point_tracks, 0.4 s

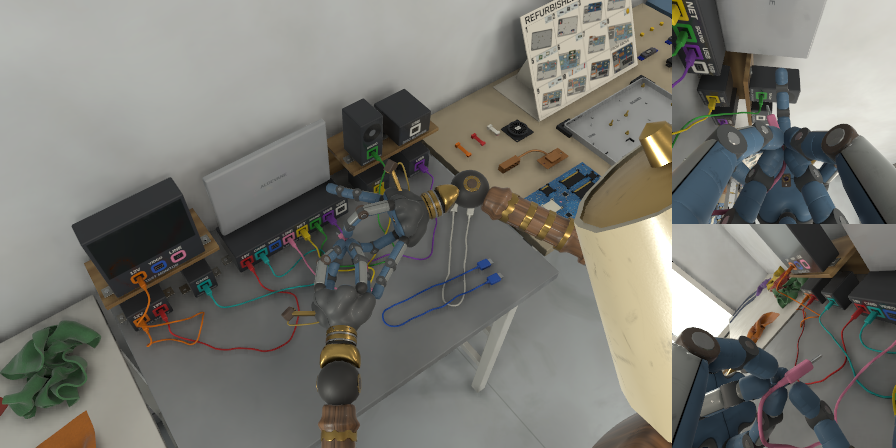R 21 33 1225, -93 38 -1, 21 53 82, 22, tips 0 -21 163, 143 0 160, 0 21 163, -144 -1 159. L 20 53 1210, 5 -85 53, -81 -35 -48, 6, tips 0 13 179, 13 0 179, 0 -13 180, -13 0 179. Base. Camera 1184, -5 -60 -80
0: (397.7, 217.2, 1.227)
1: (343.2, 233.6, 1.208)
2: (347.0, 243.7, 1.243)
3: (0.000, -0.021, 0.163)
4: (0.143, 0.000, 0.160)
5: (0.000, 0.021, 0.163)
6: (-0.144, -0.001, 0.159)
10: (342.2, 301.3, 1.146)
11: (339.8, 246.4, 1.204)
12: (349.8, 250.5, 1.216)
13: (0.000, 0.013, 0.179)
14: (0.013, 0.000, 0.179)
15: (0.000, -0.013, 0.180)
16: (-0.013, 0.000, 0.179)
base: (0.000, 0.000, 0.000)

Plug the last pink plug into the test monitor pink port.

0: (389.8, 209.6, 1.248)
1: (339.9, 231.8, 1.216)
2: (344.5, 243.6, 1.247)
4: (0.147, 0.000, 0.156)
5: (0.000, 0.020, 0.163)
6: (-0.146, 0.000, 0.157)
10: (342.1, 301.2, 1.147)
11: (339.9, 246.4, 1.204)
12: (349.4, 250.3, 1.216)
13: (0.000, 0.012, 0.179)
14: (0.012, 0.000, 0.178)
15: (0.000, -0.013, 0.179)
16: (-0.013, 0.000, 0.180)
